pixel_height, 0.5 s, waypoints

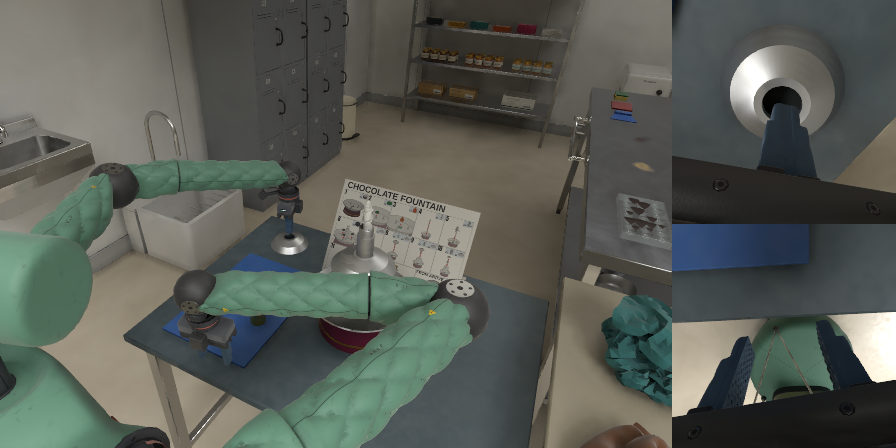R -252 794 680, 3 99 10, 95 0 -30, 54. L -136 827 1258, 0 100 -1, 20 1 98, 0. Base. Camera 885, 2 54 84, 100 -3 0

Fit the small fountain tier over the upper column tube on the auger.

R214355091 L289231048501501500500 B500500500
